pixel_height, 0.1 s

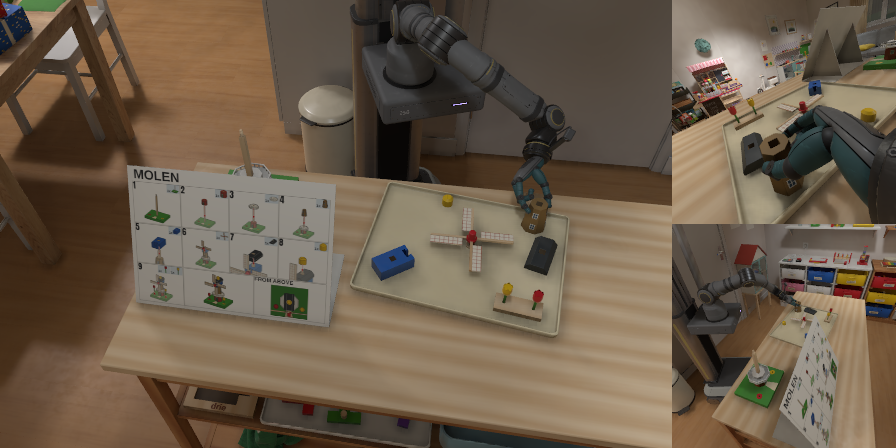R 402 989 911, 27 50 -83, -95 0 -31, 24, tips 13 14 105, 12 63 106, 5 37 63. Base. Camera 1055, -3 75 66, 100 5 0

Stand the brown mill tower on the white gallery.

R536205066500500500484t500504499i501495499m500501500
